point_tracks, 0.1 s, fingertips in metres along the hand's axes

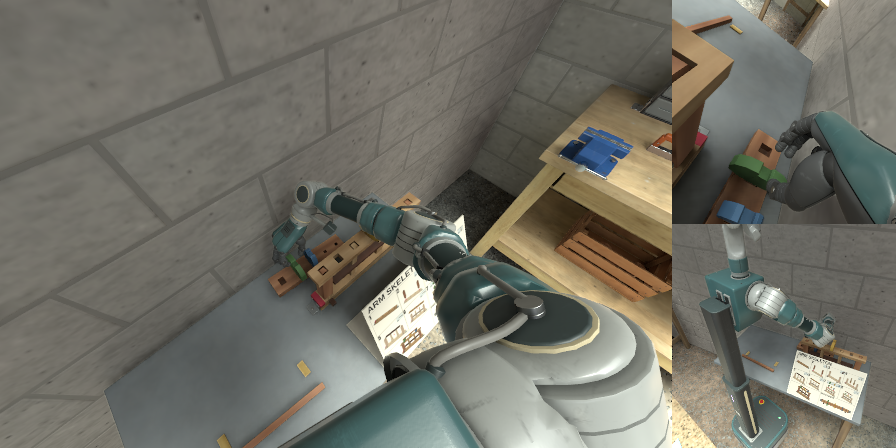R -130 100 825, 2 59 81, -78 51 -35, 35, tips 15 22 124, 24 71 126, 6 72 125, -10 40 66, -21 39 59. Base. Head -27 56. Camera 866, 0 -56 -83
0: (285.4, 233.9, 0.728)
1: (299.6, 251.0, 0.834)
2: (284.6, 260.9, 0.815)
3 thumb: (0.015, 0.022, 0.124)
4 index: (0.024, 0.071, 0.126)
5 middle: (0.006, 0.072, 0.125)
6 ring: (-0.010, 0.040, 0.066)
7 little: (-0.021, 0.039, 0.059)
base: (0.000, 0.000, 0.000)
head: (-0.470, 0.977)

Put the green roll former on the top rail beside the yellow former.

0: (285.7, 236.9, 0.740)
1: (300.0, 253.4, 0.846)
2: (285.1, 263.2, 0.827)
4 index: (0.024, 0.072, 0.126)
7 little: (-0.022, 0.039, 0.059)
